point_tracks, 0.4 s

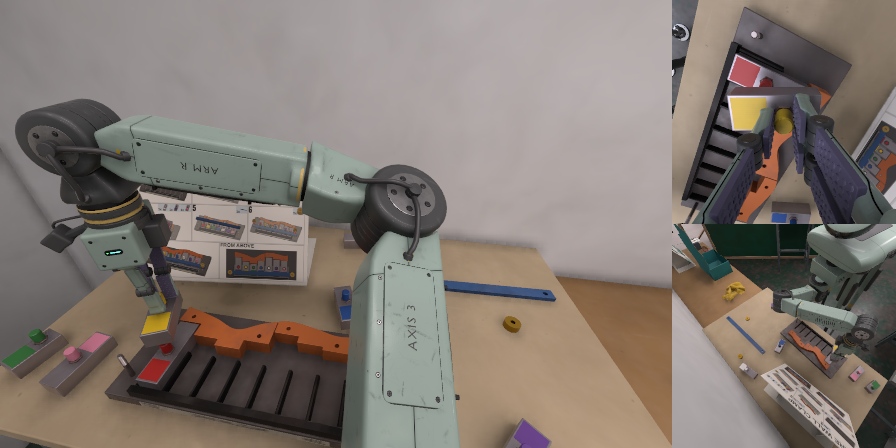R -277 112 435, 0 84 55, -26 -53 81, 15. Base. Camera 481, 0 -84 -54
0: (125.1, 232.1, 0.369)
1: (153.6, 304.3, 0.420)
2: (159.3, 287.4, 0.449)
base: (0.000, 0.000, 0.000)

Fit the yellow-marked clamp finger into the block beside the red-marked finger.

0: (151.7, 267.8, 0.363)
1: (175.2, 333.0, 0.420)
2: (183.3, 321.8, 0.436)
